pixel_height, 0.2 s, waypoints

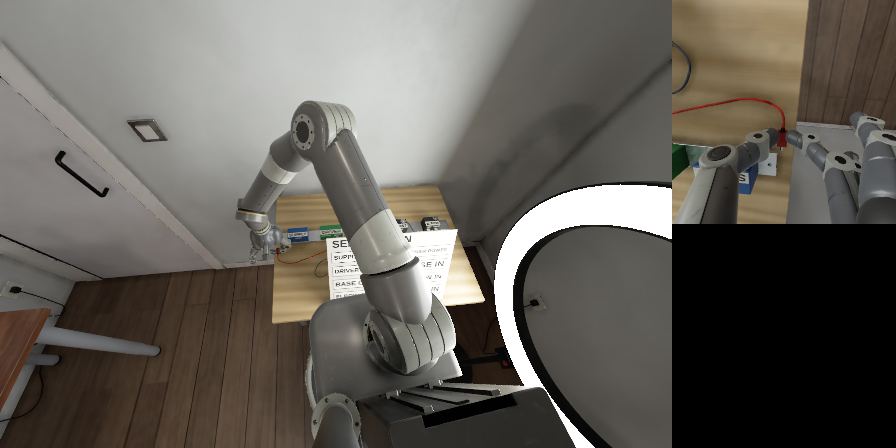R -239 893 433, 7 100 0, -99 7 -11, 7, tips 0 -18 175, 30 95 176, 0 12 177, -30 97 176. Base. Camera 940, 0 85 53, 100 0 0

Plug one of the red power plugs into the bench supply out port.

R283247047500502500493t500519491i500500500m500473486r500497500 B500500500
